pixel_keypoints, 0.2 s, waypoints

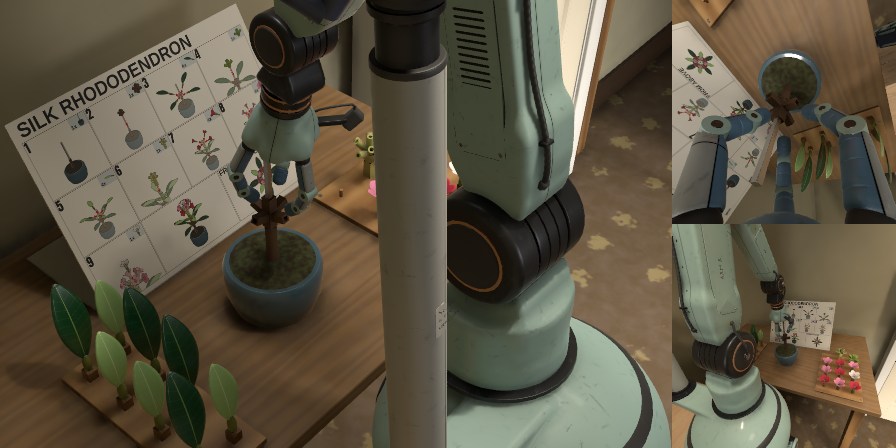R -79 -43 1265, -13 65 75, -24 71 -66, 40, tips 0 -26 146, 28 15 148, -22 13 147. Base. Camera 1016, 0 -75 -66

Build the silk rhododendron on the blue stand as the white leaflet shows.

R451283455448371458435415460t500500500i496497499m500500500 B500500500
